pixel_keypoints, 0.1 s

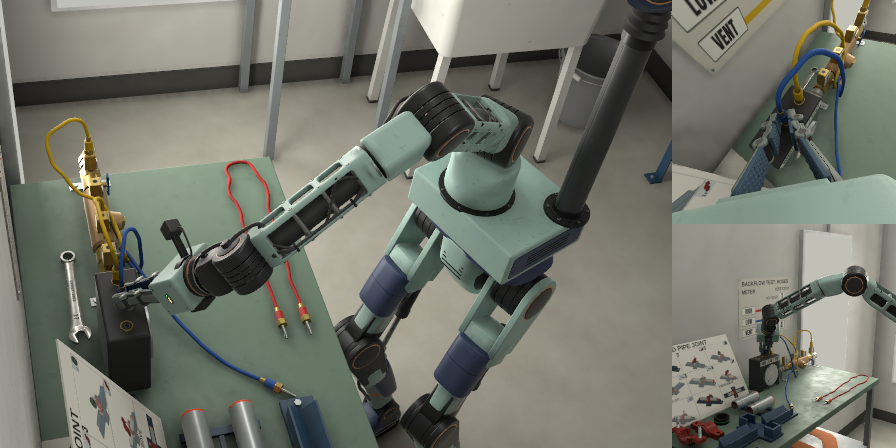R -333 114 1617, -72 20 67, 46 -58 67, 14. Camera 2307, 13 -69 -71

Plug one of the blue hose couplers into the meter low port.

R337606515292630519299618513
